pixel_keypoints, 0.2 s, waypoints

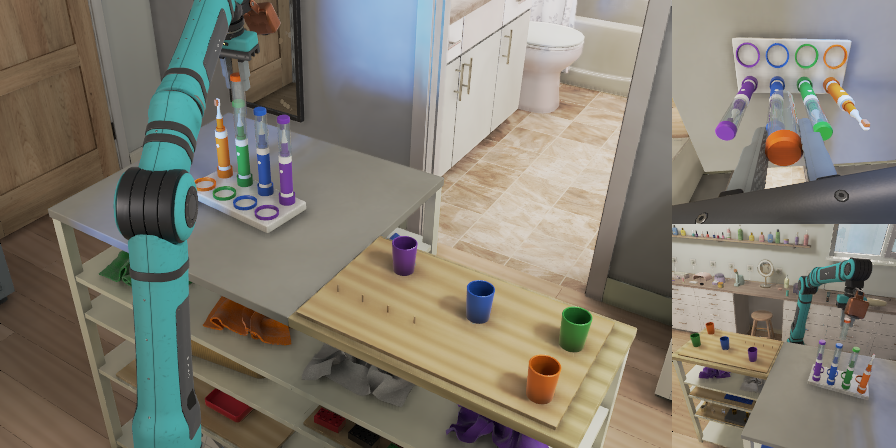R -219 -314 1669, 7 77 63, -91 -22 36, 29. Base. Camera 1856, -1 -84 -55

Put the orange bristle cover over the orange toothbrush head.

R372183549389257548373254546 B500501500
